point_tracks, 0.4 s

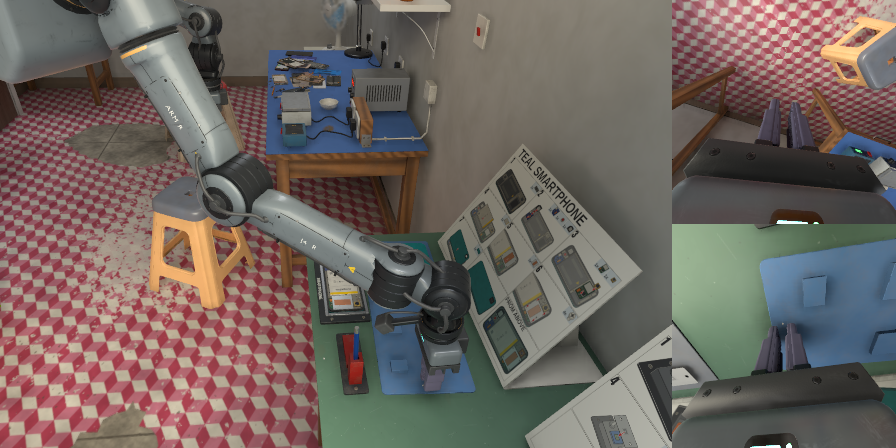R 164 268 841, 0 82 58, -11 -58 81, 12. L -341 -260 1360, -3 82 57, -31 -55 77, 15. Base. Camera 721, 3 -82 -58
0: (438.1, 330.1, 0.771)
1: (432.3, 385.6, 0.828)
2: (427.5, 370.3, 0.854)
10: (207.7, 88.1, 1.291)
11: (212.2, 127.5, 1.373)
12: (213.6, 132.6, 1.347)
base: (0.000, 0.000, 0.000)

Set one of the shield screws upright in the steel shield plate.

0: (437.6, 331.2, 0.772)
1: (432.3, 387.1, 0.828)
2: (427.1, 370.4, 0.856)
10: (207.7, 88.0, 1.291)
11: (212.1, 127.5, 1.373)
12: (213.5, 132.6, 1.347)
